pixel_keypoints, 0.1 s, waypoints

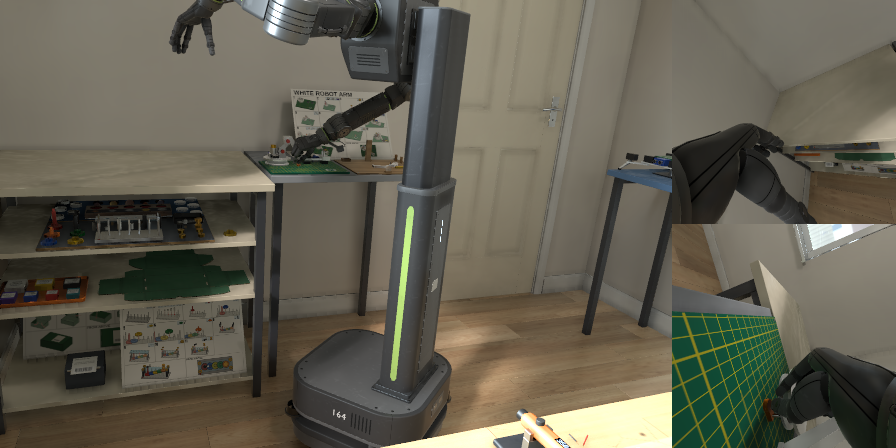R -142 -230 2035, -48 69 54, -78 -6 -62, 0, tips 12 32 104, 13 48 106, 5 36 62, -8 33 55, -18 33 50. L -344 -428 1369, -6 96 29, 86 20 -46, 81, tips 13 10 103, 18 -89 104, 3 -90 105, -11 -90 102, -24 -88 86. Base. Camera 1205, 6 -96 -29

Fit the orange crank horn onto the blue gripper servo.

R480370492467409493462408493t502499501i501501499m500500500r500500500l500500499 L360163499376242499346239499 B500500500
